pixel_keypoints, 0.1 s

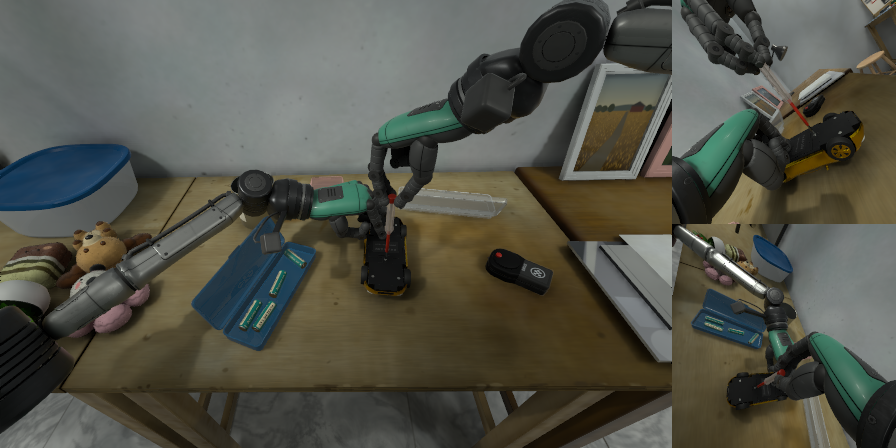R 78 -37 395, -3 73 68, -79 -43 43, 3, tips 15 38 124, 24 56 125, 6 56 124, -10 43 56, -22 42 51. L 75 19 525, 61 55 58, -79 49 36, 0, tips 21 -44 80, 17 -51 126, 6 -44 75, -10 -40 66, -22 -38 60. Base. Head 5 25. Camera 416, -2 -74 -67

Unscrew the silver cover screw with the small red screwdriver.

R575322515564460513550456499t502510497i499494498m500497499r500500500l500500500 L501455503536519502546512502t500500500i499504499m500500500r500500501l500500500 B500500500 E499500
